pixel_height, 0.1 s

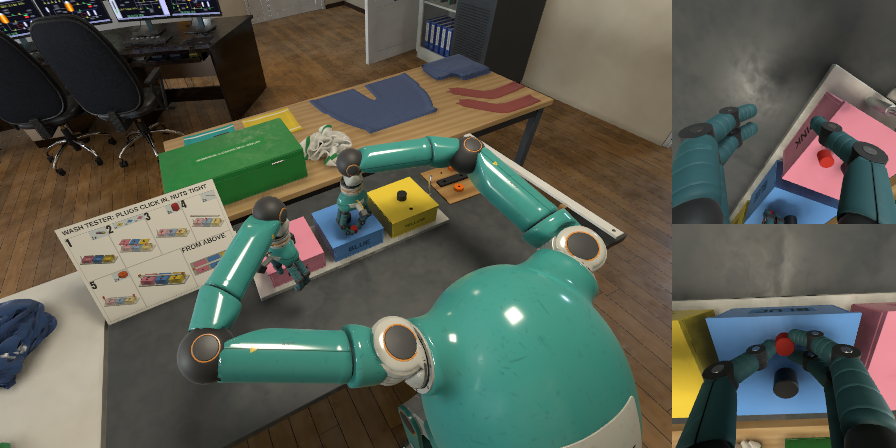R -10 741 711, -1 100 -1, -90 -1 -43, 9, tips 0 -15 144, 12 13 146, -12 10 146. L -185 724 528, 0 100 0, -78 0 63, 59, tips 0 38 146, 12 -37 147, -12 -38 147. Base. Camera 850, -6 71 70, 100 9 0

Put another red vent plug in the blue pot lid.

R353230093500500499491t500532480i500472486m500477487 L289276125500500500501t500500500i500500500m500500500 B500500500
